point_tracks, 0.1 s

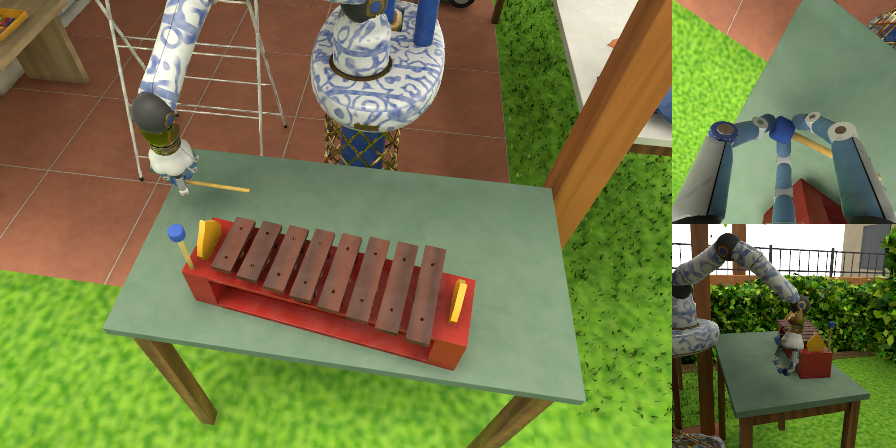R -356 -100 1090, -9 41 91, 99 15 3, 22, tips 0 -19 146, 17 10 146, -17 9 146. Base. Camera 901, 0 -61 -79
0: (168.5, 151.0, 0.981)
1: (171.2, 178.0, 1.090)
2: (189.6, 180.9, 1.091)
3: (0.000, -0.019, 0.146)
4: (0.017, 0.010, 0.146)
5: (-0.017, 0.009, 0.146)
base: (0.000, 0.000, 0.000)

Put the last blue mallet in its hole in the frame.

0: (174.6, 153.4, 0.930)
1: (173.3, 170.7, 1.042)
2: (186.2, 173.1, 1.047)
3: (0.000, -0.011, 0.143)
4: (0.006, 0.003, 0.141)
5: (-0.005, 0.003, 0.141)
